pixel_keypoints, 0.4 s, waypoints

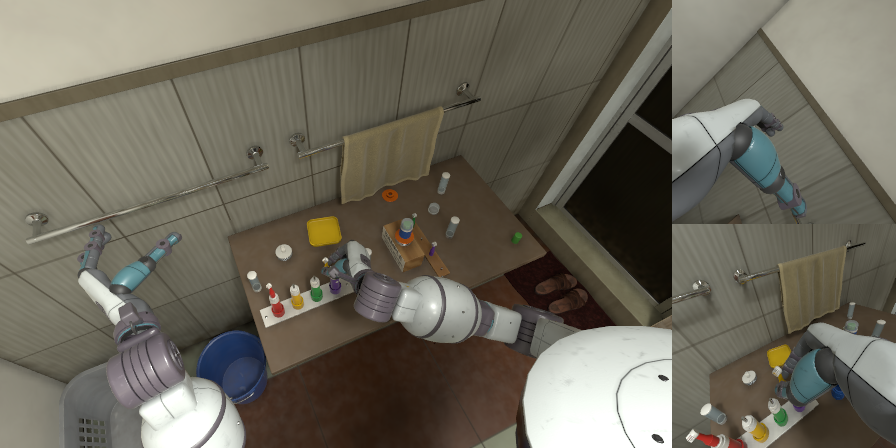R -18 111 1020, -60 27 75, 38 -74 56, 0, tips 21 43 153, 24 70 155, 8 55 79. L -367 26 700, 11 -75 65, 99 6 -10, 119, tips 21 13 152, 30 -130 154, 6 -130 154. Base. Camera 1106, -2 -57 -82

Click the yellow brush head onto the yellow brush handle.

R490556496462576493464567493t501507497i501492497m500500501 L267605500336523500265516500
